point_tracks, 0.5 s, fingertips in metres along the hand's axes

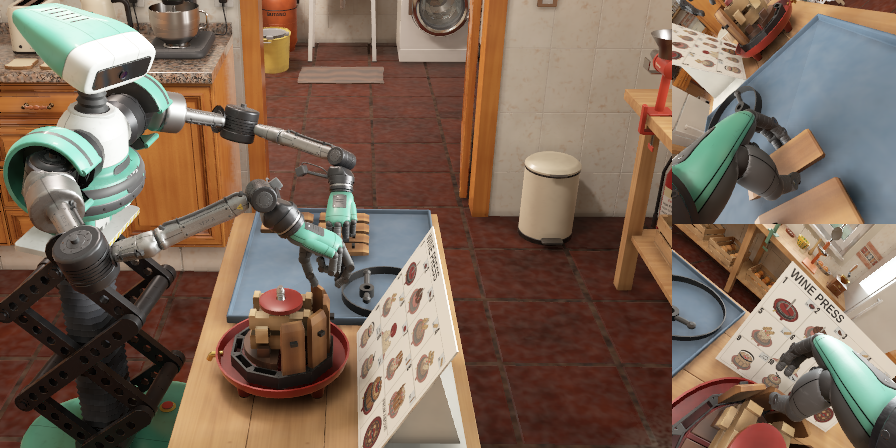R -19 107 1588, 7 89 45, 100 -8 0, 30, tips 15 24 124, 23 69 126, 6 69 126, -10 41 61, -22 40 55. L -4 57 2064, 1 90 44, 5 -44 90, 39, tips 15 -19 124, 23 -73 125, 6 -73 125, -10 -40 61, -21 -40 55. Base. Camera 1030, 0 -89 -46
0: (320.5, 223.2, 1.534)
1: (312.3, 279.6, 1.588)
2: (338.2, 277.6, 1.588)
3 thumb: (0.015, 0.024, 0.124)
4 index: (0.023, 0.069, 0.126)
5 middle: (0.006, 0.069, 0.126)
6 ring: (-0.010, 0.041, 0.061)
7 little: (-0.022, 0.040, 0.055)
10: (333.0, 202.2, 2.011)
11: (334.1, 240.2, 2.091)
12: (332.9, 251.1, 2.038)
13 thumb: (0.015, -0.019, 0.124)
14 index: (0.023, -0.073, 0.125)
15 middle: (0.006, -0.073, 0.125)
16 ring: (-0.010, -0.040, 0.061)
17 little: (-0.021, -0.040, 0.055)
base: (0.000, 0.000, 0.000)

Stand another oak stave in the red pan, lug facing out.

0: (309.9, 191.8, 1.581)
1: (306.2, 244.8, 1.646)
2: (326.9, 234.0, 1.666)
3 thumb: (0.015, 0.023, 0.124)
4 index: (0.023, 0.070, 0.126)
5 middle: (0.006, 0.070, 0.126)
6 ring: (-0.009, 0.040, 0.066)
7 little: (-0.021, 0.039, 0.060)
10: (307.4, 182.4, 1.983)
11: (322.9, 226.6, 2.030)
12: (315.9, 232.2, 1.991)
13 thumb: (0.016, -0.034, 0.121)
14 index: (0.023, -0.064, 0.124)
15 middle: (0.006, -0.065, 0.123)
16 ring: (-0.010, -0.041, 0.057)
17 little: (-0.021, -0.040, 0.052)
